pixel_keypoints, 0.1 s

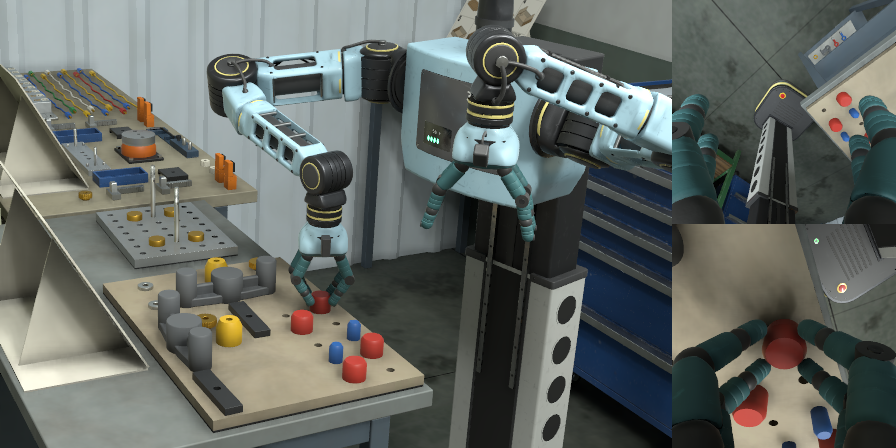R -27 121 1929, -5 94 35, 99 1 12, 23, tips 19 -21 130, 19 18 130, -19 20 130, -19 -19 130. L 188 -4 1474, -5 94 35, -97 -12 20, 112, tips 19 66 131, 19 -66 131, -19 -66 131, -19 66 131. Base. Camera 831, 5 -94 -35

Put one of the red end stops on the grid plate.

R487513502469609502498609502t500498501i500505501m500504501r500496501 L650363500 B500500500
